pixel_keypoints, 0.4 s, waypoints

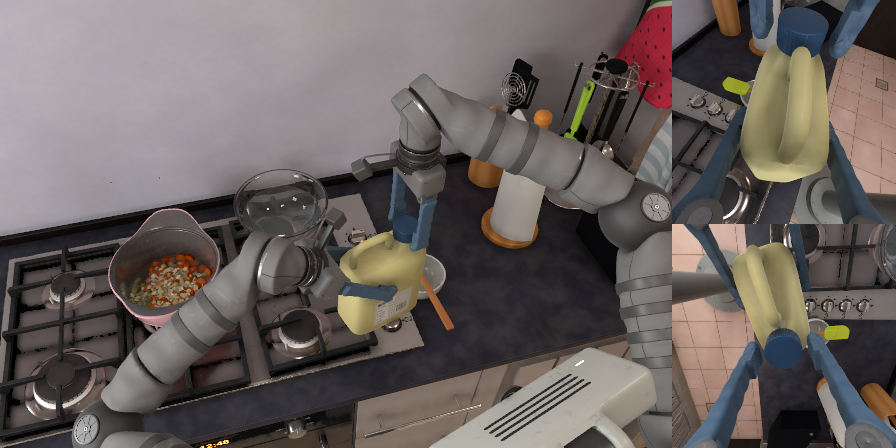R 125 5 1064, 0 68 74, -42 -67 61, 60. L 63 89 1100, 67 13 74, 52 63 -58, 86. Camera 1122, 0 -68 -73

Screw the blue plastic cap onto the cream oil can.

R576424501593506519547496483 L489565499550602501519544498
